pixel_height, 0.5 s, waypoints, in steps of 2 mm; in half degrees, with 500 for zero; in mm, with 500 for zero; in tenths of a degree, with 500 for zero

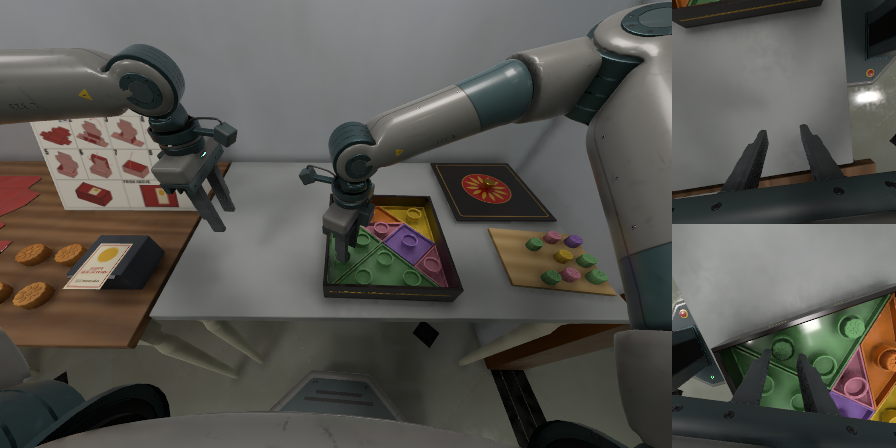R 27 444 306, 0 100 0, 49 0 87, 40. L -246 358 335, 0 100 0, -4 0 -100, 49. Base. Camera 1288, 0 75 66, 100 0 0

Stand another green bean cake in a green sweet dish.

R436250436500500500500 L223215465 B500500500
